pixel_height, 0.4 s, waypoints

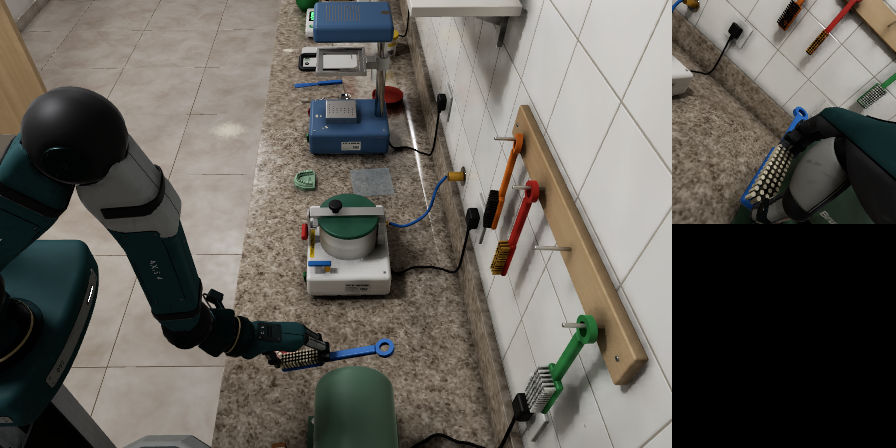R -71 841 469, 26 96 6, 96 -26 7, 67, tips 15 3 125, 21 85 126, 4 85 125. Camera 1032, 0 72 69, 100 1 0

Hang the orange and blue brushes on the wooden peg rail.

R341328287500500467485t502517499i500489500m500495499
